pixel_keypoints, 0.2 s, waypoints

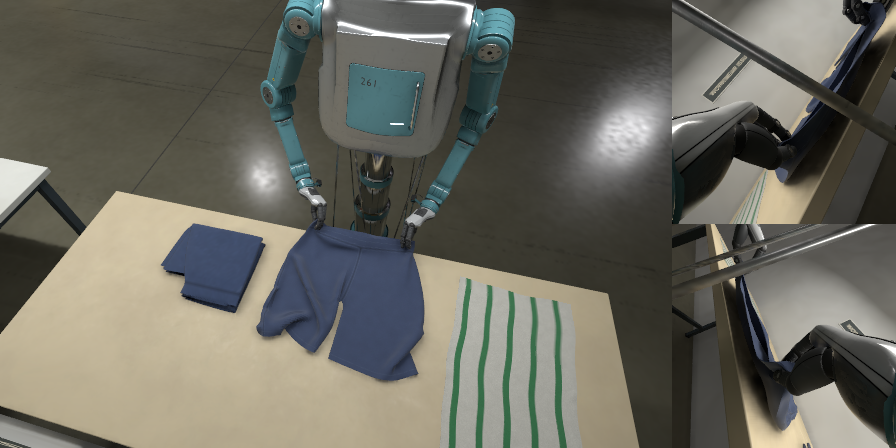R -67 6 1343, -3 99 16, 56 15 -81, 0, tips 16 45 121, 16 58 125, 4 57 124. L 244 71 1297, -24 94 24, 58 -6 82, 0, tips 19 -44 122, 23 -57 127, 4 -49 123. Base. Camera 1951, 1 -60 -80

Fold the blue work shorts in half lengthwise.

R482451515480499514483501515t502521489i503480491m500492496 L579479515571527515568528515t501474487i496525489m501507496 B500500500
